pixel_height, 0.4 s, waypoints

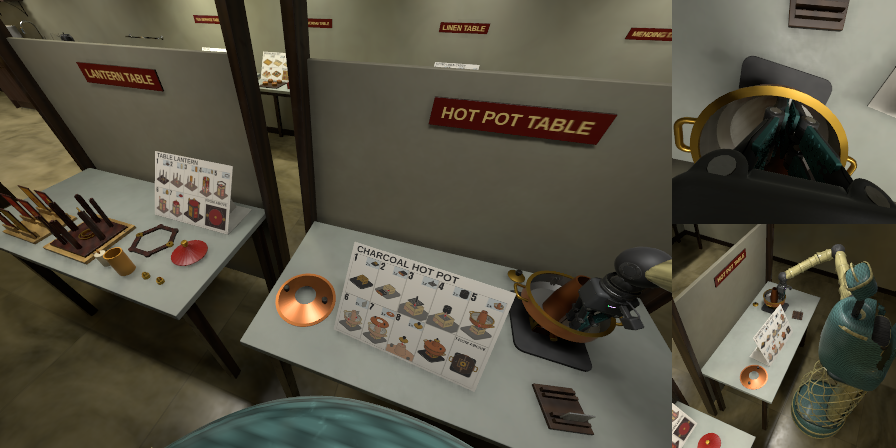R 653 668 347, 0 100 0, -94 0 34, 2. Base. Camera 812, 0 67 74, 100 0 0

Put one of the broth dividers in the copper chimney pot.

R576320144500500500518 B500500500
